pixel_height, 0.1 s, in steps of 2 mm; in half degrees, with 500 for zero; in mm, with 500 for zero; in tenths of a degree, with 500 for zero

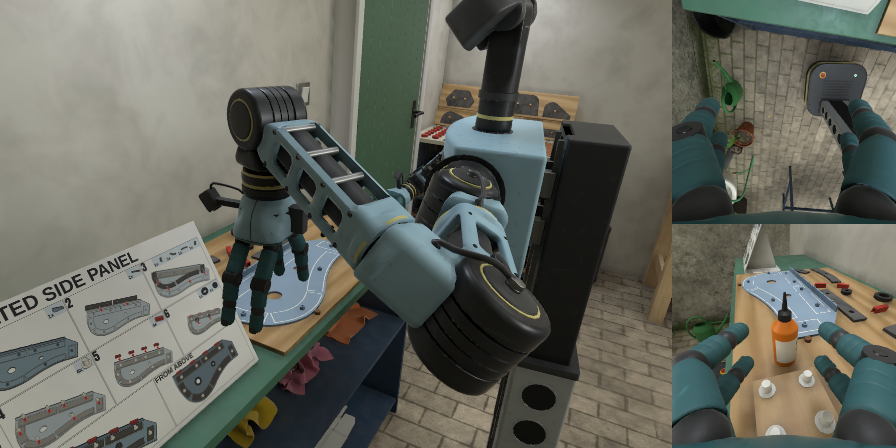R 149 524 1361, -66 22 -71, -73 0 68, 62, tips 19 -39 131, 19 39 131, -19 39 131, -19 -39 131. L -71 320 535, 0 100 0, 35 0 94, 112, tips 19 66 131, 19 -66 131, -19 -66 131, -19 66 131. Base. Camera 1444, 2 38 92, 100 -5 0

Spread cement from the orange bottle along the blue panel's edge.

R372221449500500500501i500501500m500501500r500499500 L267291562500500500500 B500500500
